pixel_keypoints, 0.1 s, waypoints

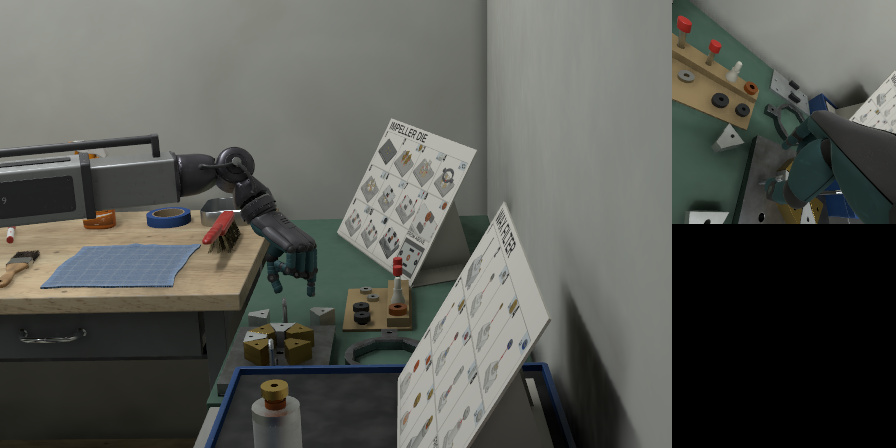R -72 110 1685, -1 99 17, 91 7 -41, 27, tips 15 16 122, 15 79 123, 6 36 86, -9 31 78, -18 32 70. Base. Camera 1573, -4 -96 -28

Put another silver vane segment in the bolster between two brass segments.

R468494516456593515477597515t500500500i500500500m500500500r500500499l500500501 B501500500
